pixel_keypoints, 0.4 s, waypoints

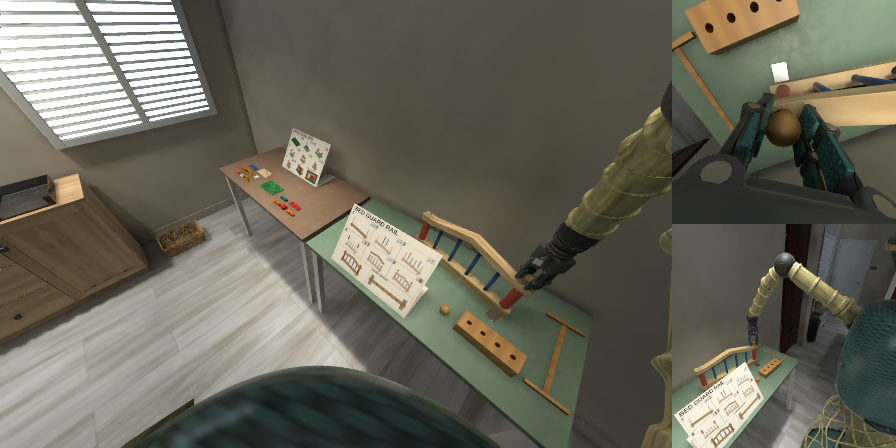R 661 191 765, 0 73 68, -6 -68 73, 34. Base. Camera 883, 0 -73 -68

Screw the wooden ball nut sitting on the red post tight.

R714549500690584519693580480
